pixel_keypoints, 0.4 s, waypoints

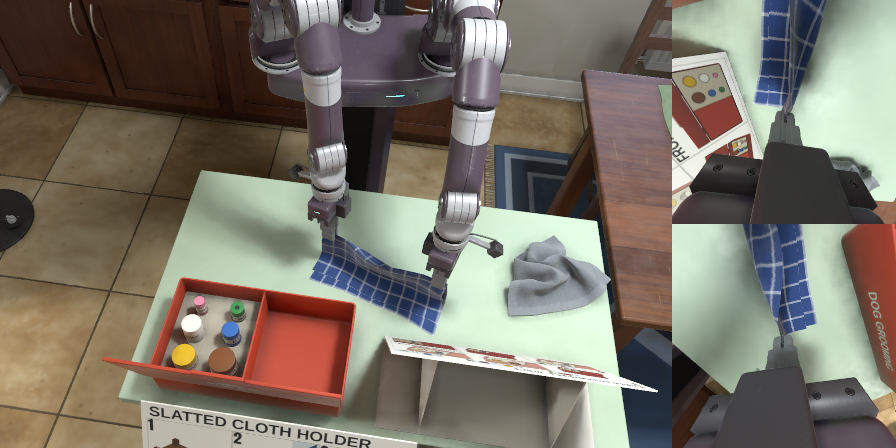R -14 18 1292, 1 68 73, -47 65 -60, 2. L 215 118 1229, -3 69 73, 45 -64 62, 2. Base. Camera 1155, 3 -58 -81

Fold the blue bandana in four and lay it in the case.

R503450550506496551500509549 L616521552608568551606575555 B500500500
